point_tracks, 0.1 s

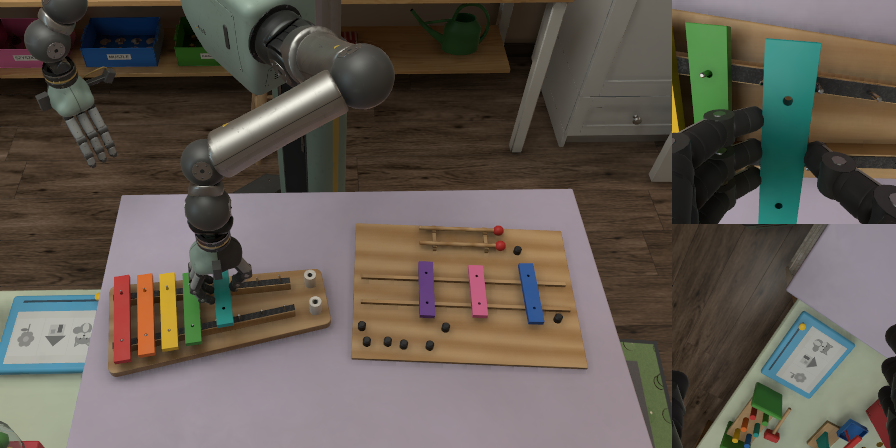R -514 -182 1420, -1 62 79, 63 61 -48, 126, tips 0 -75 145, 23 74 147, 0 74 147, -23 74 147. L -216 118 1316, -3 62 78, 98 -12 14, 25, tips 0 22 145, 23 -21 147, 0 -21 146, -23 -21 147. Base. Camera 1210, 1 -62 -79
0: (65.9, 88.6, 1.326)
1: (67.5, 114.5, 1.455)
2: (100.3, 154.0, 1.386)
3: (0.000, -0.075, 0.145)
4: (0.023, 0.074, 0.147)
5: (0.000, 0.074, 0.147)
6: (-0.023, 0.074, 0.147)
10: (214.3, 247.7, 1.222)
11: (232.7, 283.8, 1.319)
12: (208.6, 286.9, 1.313)
13: (0.000, 0.022, 0.145)
14: (0.023, -0.021, 0.147)
15: (0.000, -0.021, 0.146)
16: (-0.023, -0.021, 0.147)
base: (0.000, 0.000, 0.000)

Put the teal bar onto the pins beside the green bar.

0: (66.1, 88.6, 1.326)
1: (67.6, 114.4, 1.455)
2: (100.4, 154.0, 1.386)
10: (204.3, 250.4, 1.229)
11: (218.9, 286.9, 1.324)
12: (202.8, 288.9, 1.320)
13: (0.000, 0.008, 0.140)
14: (0.023, -0.015, 0.145)
15: (0.000, -0.016, 0.145)
16: (-0.023, -0.015, 0.145)
